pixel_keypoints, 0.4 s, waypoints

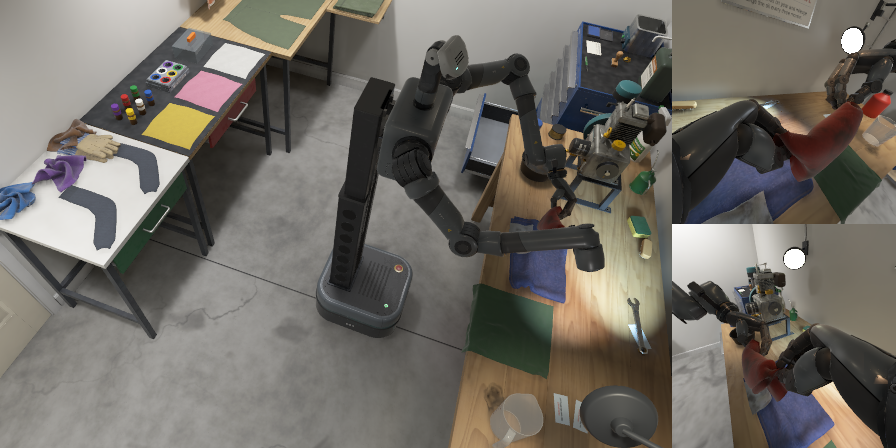R 768 35 1522, -28 -5 96, 90 -35 24, 0, tips 15 46 120, 25 59 124, 6 60 124, -13 55 121. L 792 -32 1645, -46 88 14, -85 -48 21, 0, tips 16 -43 121, 24 -57 125, 6 -55 124, -13 -49 121. Base. Camera 1531, 6 -59 -80

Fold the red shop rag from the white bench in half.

R749530512721518512726515510t506525486i498482492m500491496r500501500 L737432475718476487723479487t505472485i498523490m500509495r500500500
